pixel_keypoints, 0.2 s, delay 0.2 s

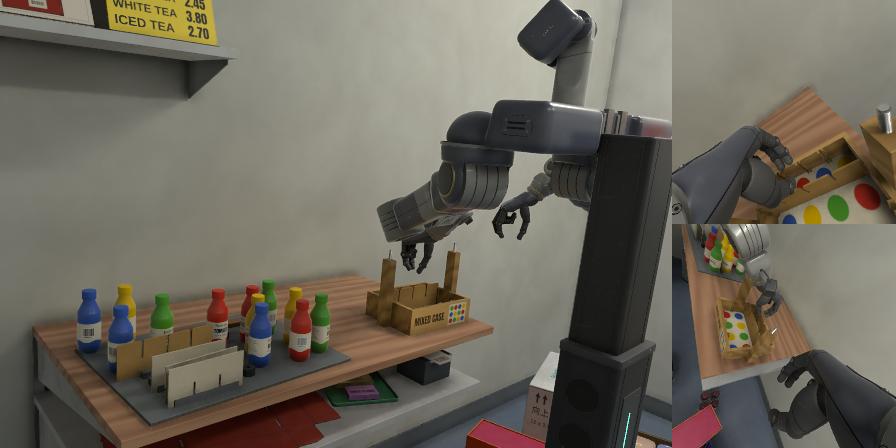R 534 33 1738, -8 98 19, -98 -11 14, 38, tips 15 21 124, 24 73 125, 7 73 125, -9 40 66, -21 39 60. L 233 128 1675, -14 96 26, 66 28 -69, 16, tips 14 -31 124, 23 -62 125, 6 -62 125, -10 -41 62, -22 -41 55. Base. Camera 564, 8 -98 -19

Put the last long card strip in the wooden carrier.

R678457500683516499661513500t500500500i500499500m500499500r500500499l500500499 L559484473558548470546541474t500500500i500500500m500500500r500500502l501502504 B500500500
